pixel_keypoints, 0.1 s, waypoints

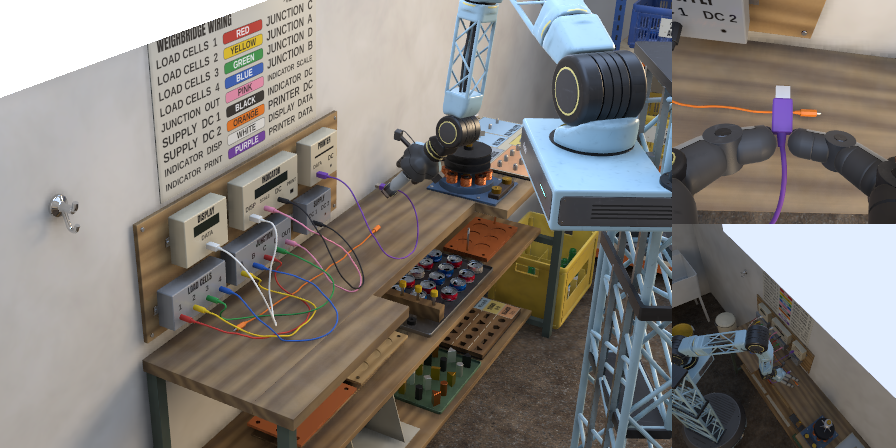R 145 -95 2554, -54 48 69, 51 -47 72, 8, tips 0 -18 159, 30 102 174, 0 13 161, -30 101 174. Base. Camera 2041, 1 -89 -45

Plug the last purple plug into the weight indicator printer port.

R577383486549422488552417486t500518488i500506496m500472480r500497502 B500500500
